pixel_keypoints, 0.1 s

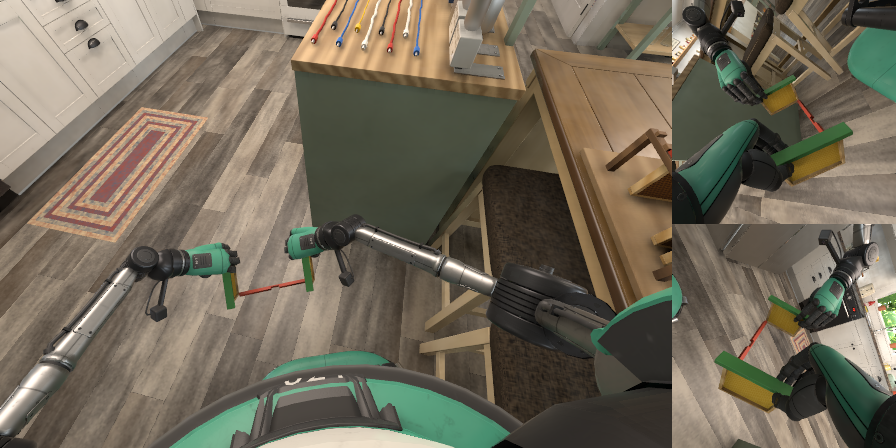R -89 82 742, -9 21 97, -98 14 -12, 15, tips 15 30 124, 20 60 126, 3 60 125, -12 60 122, -28 56 109. L -296 122 728, -4 23 97, -98 17 -8, 0, tips 16 -39 123, 21 -53 124, 4 -53 125, -12 -53 120, -27 -52 110. Base. Head -8 52. Camera 1303, 1 -53 -85

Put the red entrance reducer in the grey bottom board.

R465530474470538477463539479t503521493i500486495m500496498r500497499l500500500 L370556473384563477394560478t506478491i499513495m500508496r501501500l500500500 B500500500 E500500
